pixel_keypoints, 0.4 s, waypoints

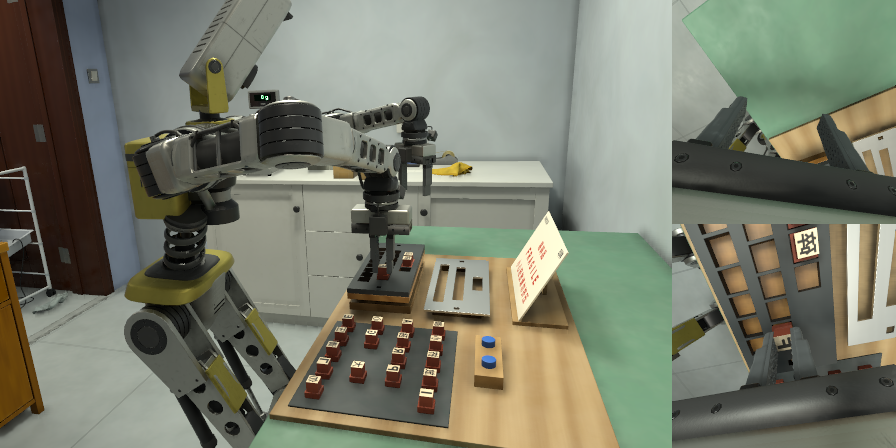R 93 83 1004, 5 96 28, 96 3 -26, 16. L 211 -95 1364, 4 96 28, 56 21 -80, 80. Base. Camera 448, -5 -96 -28

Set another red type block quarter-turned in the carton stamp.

R545481503540568502553569504 L577379500 B500500500
